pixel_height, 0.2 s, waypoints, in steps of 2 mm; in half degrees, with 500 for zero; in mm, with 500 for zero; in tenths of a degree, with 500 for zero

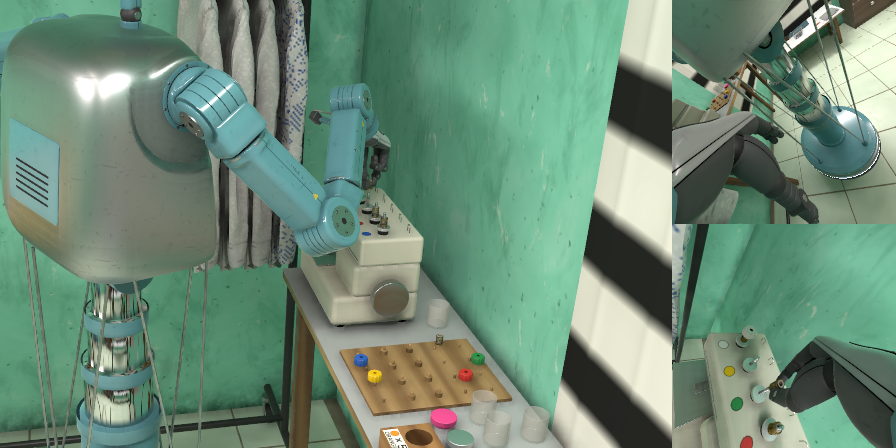R 118 720 1906, 0 100 0, 64 0 77, 2, tips 15 36 124, 16 59 125, 6 45 64. L -458 923 1982, -7 100 6, -62 -9 78, 96, tips 15 12 123, 21 -106 124, 4 -106 125. Base. Camera 1752, 3 40 92, 100 -6 0

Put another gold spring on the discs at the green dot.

R369183513500500500499t501509497i501492498m500500500 L103238414 B500500500
